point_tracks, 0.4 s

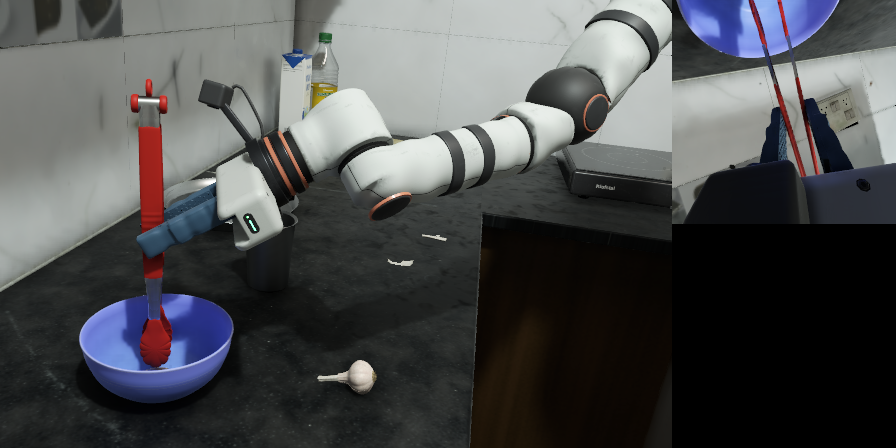R -173 5 586, -89 45 -1, 19 37 -91, 26. Camera 1215, 8 -93 -36
0: (266.5, 171.9, 0.587)
1: (157.3, 219.6, 0.607)
2: (153.7, 237.6, 0.565)

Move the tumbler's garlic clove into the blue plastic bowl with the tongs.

0: (267.1, 153.7, 0.582)
1: (157.2, 202.4, 0.603)
2: (153.2, 218.9, 0.561)
